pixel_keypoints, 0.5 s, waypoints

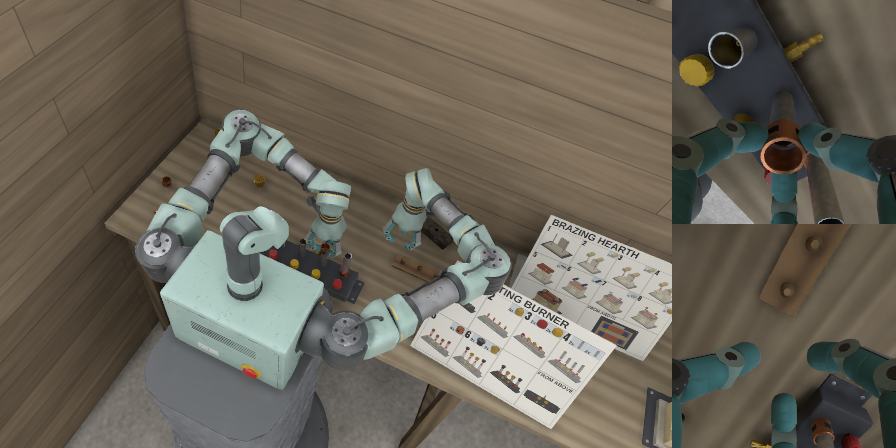R 191 40 1527, -10 58 81, -42 71 -56, 36, tips 0 -26 146, 23 13 146, -23 13 147. L -29 66 1496, -10 58 81, 42 -71 56, 24, tips 0 19 146, 18 -10 146, -17 -9 146. Base. Camera 2232, 10 -58 -81

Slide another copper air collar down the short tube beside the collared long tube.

R573482500569507502561532498t500500500i500500500m500500500 L493499506490530503487541508t500490496i488509493m513506494 B500500501
